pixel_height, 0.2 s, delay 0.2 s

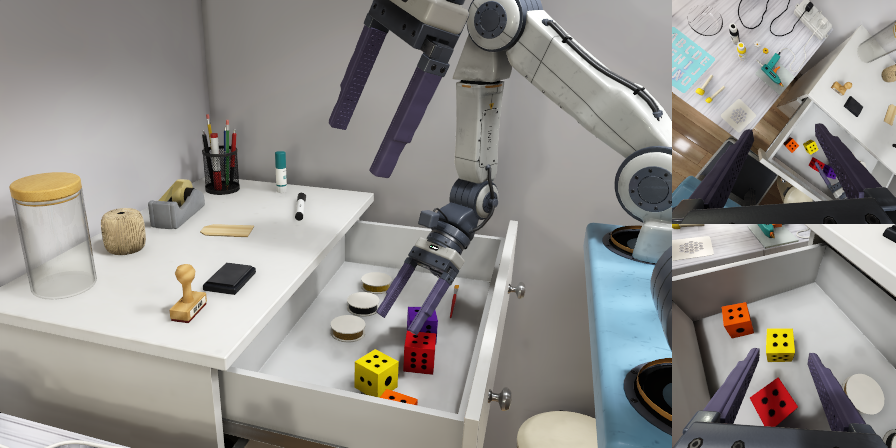R 102 514 886, -55 70 -46, -64 1 77, 63. L 23 133 552, -37 92 12, -40 -27 87, 80. Camera 622, 0 37 93, 100 0 0

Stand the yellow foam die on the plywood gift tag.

R384331097502489500500 L361137489
